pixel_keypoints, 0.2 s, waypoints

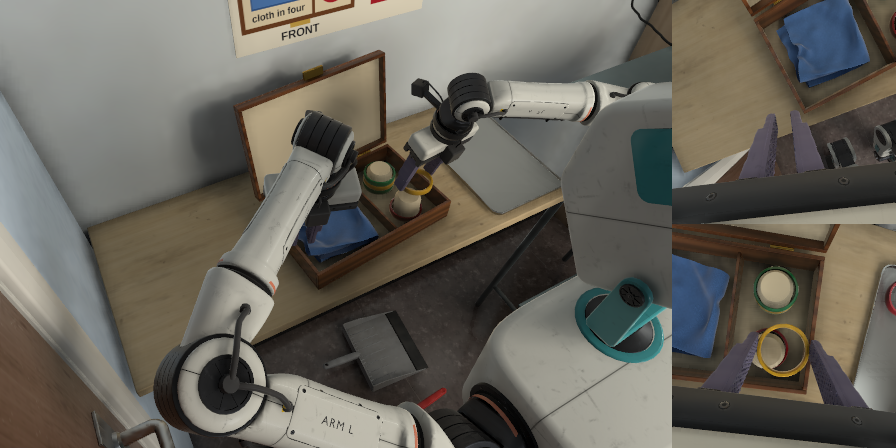R 164 -99 1048, -19 40 90, 82 -43 37, 68. L -56 19 838, -16 45 88, 96 -12 24, 19. Base. Camera 1652, 2 -64 -77

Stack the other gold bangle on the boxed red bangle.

R594392494557451495588426494 L473462500 B500500500
